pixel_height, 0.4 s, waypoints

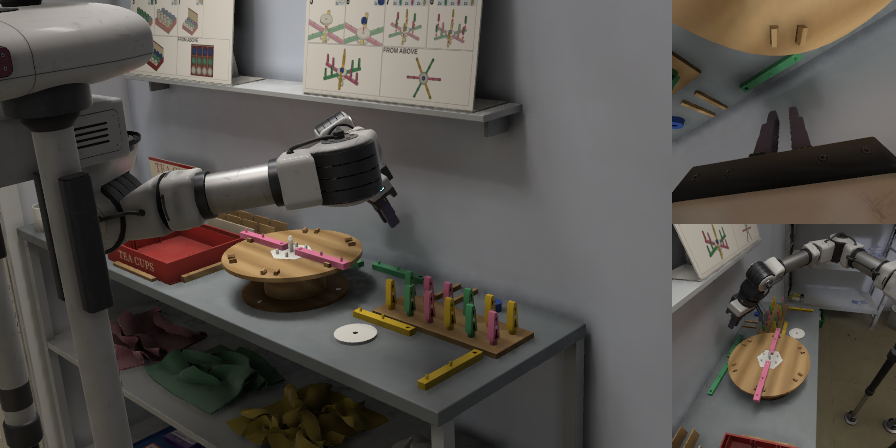R 66 517 1611, 39 85 36, -47 -15 87, 16. Base. Camera 642, -2 31 95, 100 7 0

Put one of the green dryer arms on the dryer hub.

R395244064468471516500 B500500500
